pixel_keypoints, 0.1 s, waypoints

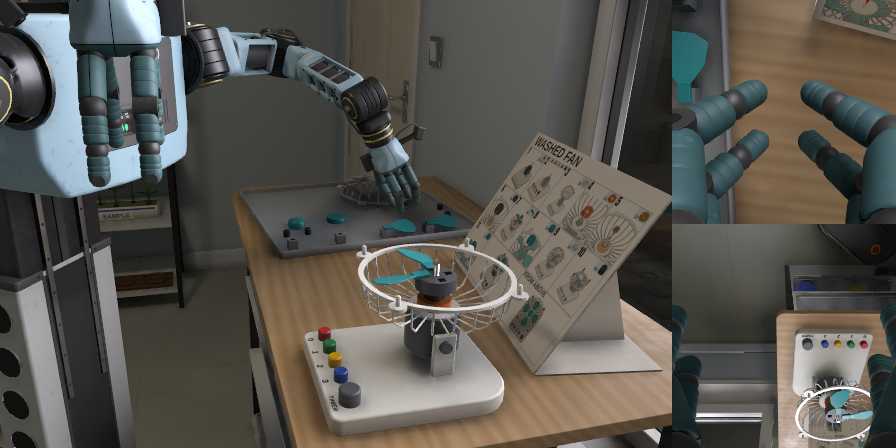R -175 -65 495, -1 94 35, -25 -34 91, 112, tips 19 -66 131, 19 66 131, -19 66 131, -19 -66 131. L 136 -49 1168, 38 82 43, 32 32 -89, 19, tips 18 17 131, 19 -18 131, -19 -18 131, -19 18 131. Base. Camera 483, 1 -94 -34

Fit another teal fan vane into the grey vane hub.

R280162499289416499301363500i500500500 L543400574567475570558466572t500500500i500498500m500501500r500500500 B500500500
